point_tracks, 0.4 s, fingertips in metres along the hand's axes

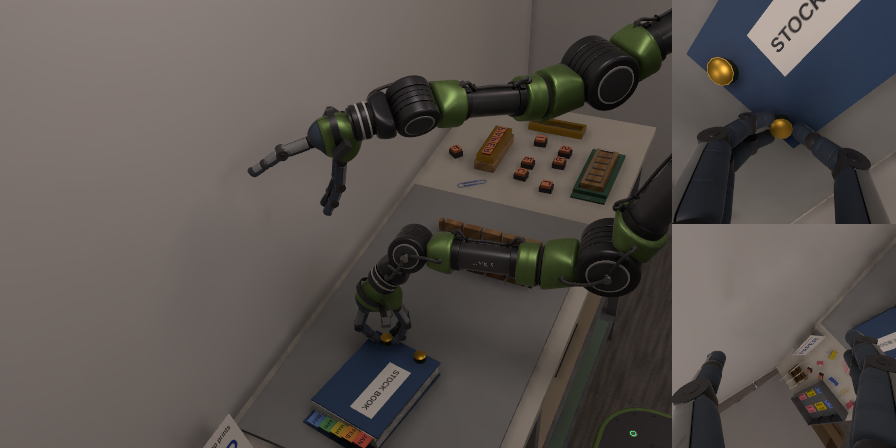R -69 -61 1297, -61 67 43, 77 36 53, 126, tips 0 -75 145, 12 74 147, -12 74 146. L 98 225 1581, 13 77 63, -99 13 6, 17, tips 0 17 145, 12 -19 146, -12 -17 146. Base. Camera 1243, -10 -77 -63
0: (337.3, 133.8, 1.246)
1: (256.7, 168.4, 1.259)
2: (327.4, 202.6, 1.336)
3 thumb: (0.000, -0.075, 0.145)
4 index: (0.012, 0.074, 0.147)
5 middle: (-0.012, 0.074, 0.146)
10: (377.7, 292.3, 1.506)
11: (374.5, 335.9, 1.582)
12: (393.0, 333.6, 1.580)
13 thumb: (0.000, 0.017, 0.145)
14 index: (0.012, -0.019, 0.146)
15 middle: (-0.012, -0.017, 0.146)
base: (0.000, 0.000, 0.000)

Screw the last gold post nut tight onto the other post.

0: (336.5, 134.0, 1.247)
1: (256.0, 168.5, 1.260)
2: (326.7, 202.7, 1.337)
4 index: (0.012, 0.074, 0.146)
5 middle: (-0.012, 0.074, 0.147)
10: (376.4, 294.4, 1.496)
11: (374.5, 343.7, 1.561)
12: (389.1, 327.9, 1.587)
13 thumb: (0.000, 0.024, 0.146)
14 index: (0.012, -0.024, 0.146)
15 middle: (-0.012, -0.023, 0.146)
